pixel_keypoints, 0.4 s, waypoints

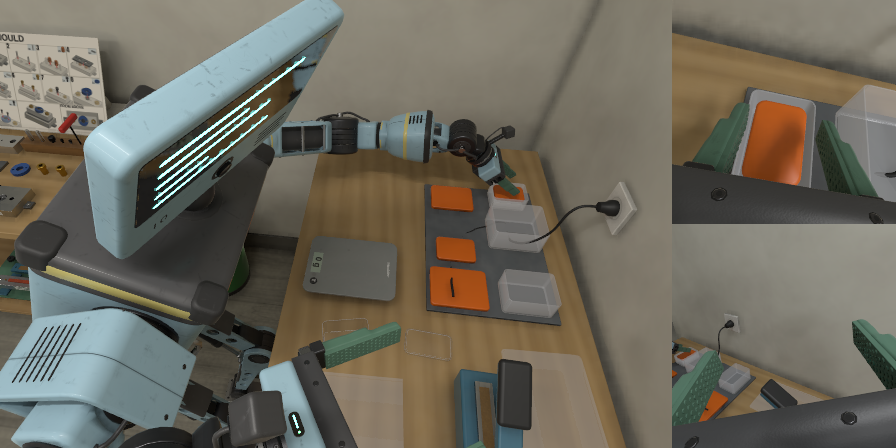R 71 135 337, 92 -24 30, 39 52 -76, 110. L 476 -113 1115, 77 49 40, -14 75 -65, 58. Base. Camera 854, 0 -65 -76

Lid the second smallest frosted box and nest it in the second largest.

R445834500 L641392488673448480668410495 B500500500
